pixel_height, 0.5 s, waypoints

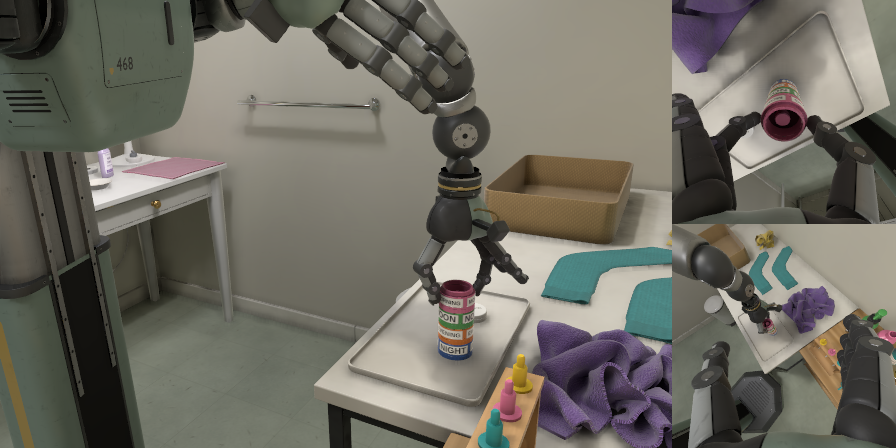R 46 28 534, 62 66 42, 48 10 -87, 126, tips 0 -75 145, 23 74 147, 0 74 147, -23 74 147. L 165 364 741, 0 100 -1, -94 0 -35, 52, tips 0 36 145, 23 -100 132, 0 -34 147, -23 -100 131. Camera 473, -1 33 95, 100 4 0

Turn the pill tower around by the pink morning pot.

R386064444500500500500 L455293100500500500478t500479495i500502502m500531490r500503502
